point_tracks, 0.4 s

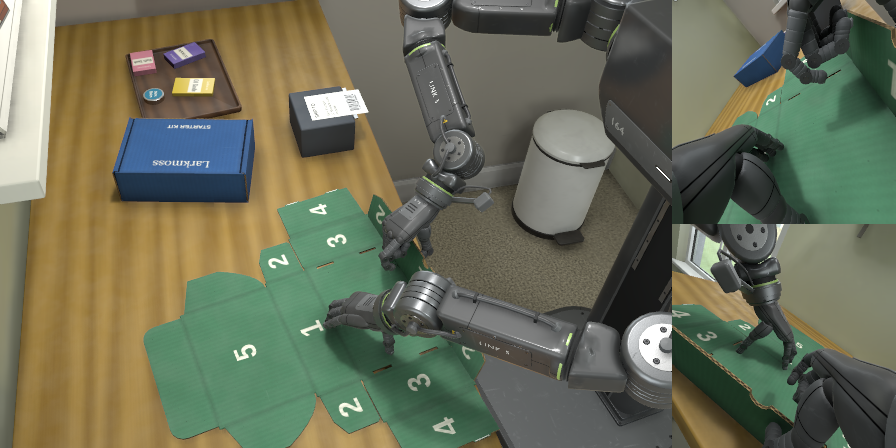R 113 70 1160, -4 86 51, -85 24 -47, 30, tips 13 9 91, 13 67 91, 5 36 63, -8 34 56, -18 33 50. L 45 171 1123, -4 67 74, 79 48 -39, 81, tips 12 10 103, 18 -89 104, 2 -91 105, -11 -90 102, -24 -88 86. Base. Camera 958, 1 -67 -74
0: (411.2, 201.9, 1.099)
1: (415.9, 261.6, 1.172)
2: (391.6, 269.7, 1.149)
3: (0.013, 0.009, 0.091)
4: (0.013, 0.067, 0.091)
5: (0.005, 0.036, 0.063)
6: (-0.008, 0.034, 0.056)
7: (-0.018, 0.033, 0.050)
10: (368.5, 285.3, 1.034)
11: (388.9, 348.1, 1.103)
12: (338.1, 314.0, 1.143)
13: (0.012, 0.010, 0.103)
14: (0.018, -0.089, 0.104)
15: (0.002, -0.091, 0.105)
16: (-0.011, -0.090, 0.102)
17: (-0.024, -0.088, 0.086)
base: (0.000, 0.000, 0.000)

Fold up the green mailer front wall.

0: (377.3, 217.4, 1.097)
1: (383.9, 277.9, 1.166)
2: (360.6, 285.1, 1.145)
3: (0.013, 0.013, 0.089)
4: (0.013, 0.067, 0.092)
10: (366.8, 289.8, 1.043)
11: (388.8, 352.0, 1.111)
12: (338.5, 318.7, 1.153)
13: (0.013, 0.007, 0.104)
15: (0.004, -0.092, 0.106)
